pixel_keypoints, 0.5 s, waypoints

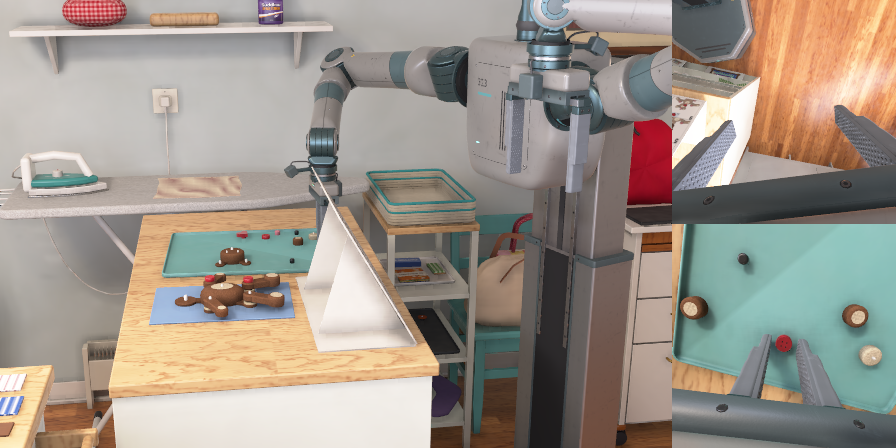R -30 49 2309, 1 96 28, -24 -27 93, 33. L 321 -77 1429, 1 96 29, 48 25 -84, 128. Base. Camera 736, -1 -96 -29

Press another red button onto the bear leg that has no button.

R487465501489538501485528501 L709310500 B500500500
